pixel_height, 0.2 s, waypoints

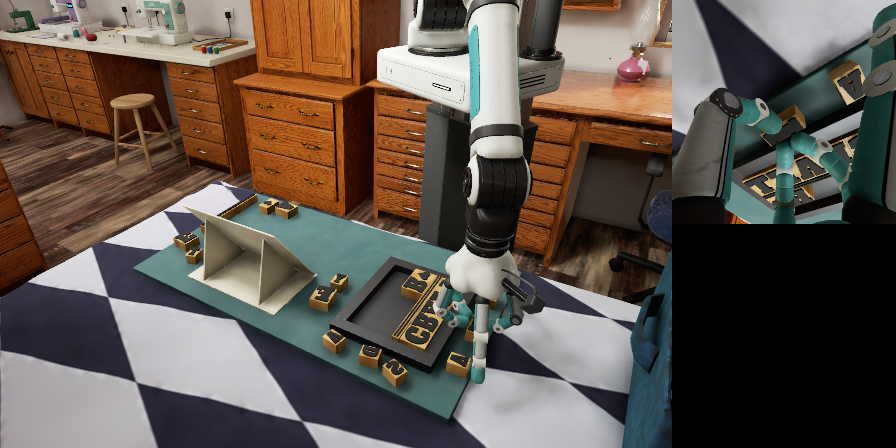R 199 525 548, 0 100 0, -87 0 49, 16, tips 0 -17 132, 104 -34 136, 8 13 132, -8 13 132, -105 -34 136. Base. Camera 567, -2 52 86, 100 4 0

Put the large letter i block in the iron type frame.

R469312062500488500496t500503498i496501502m499498499r500498499l504501503
